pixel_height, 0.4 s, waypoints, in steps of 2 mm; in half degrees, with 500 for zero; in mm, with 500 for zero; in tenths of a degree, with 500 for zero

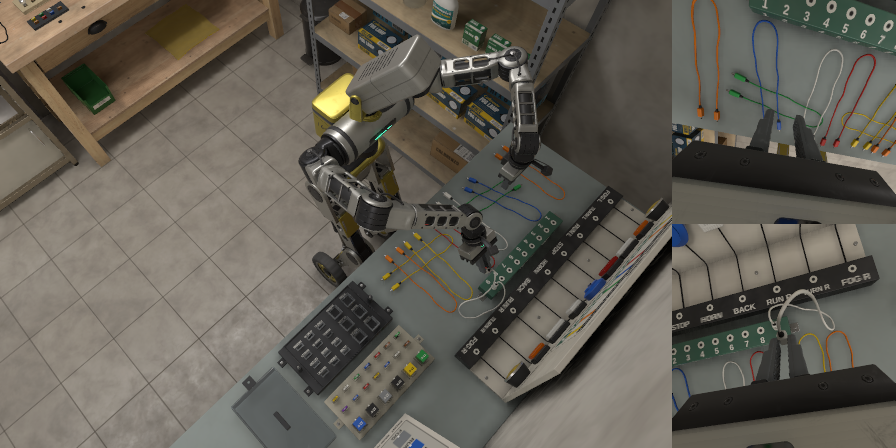R 380 1470 575, 35 86 -38, -73 0 -68, 12. L 484 1440 852, 0 100 0, -71 0 -71, 28. Base. Camera 2469, -4 89 44, 100 5 0

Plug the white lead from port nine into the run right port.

R512298476480481478488 L508181515 B500500500
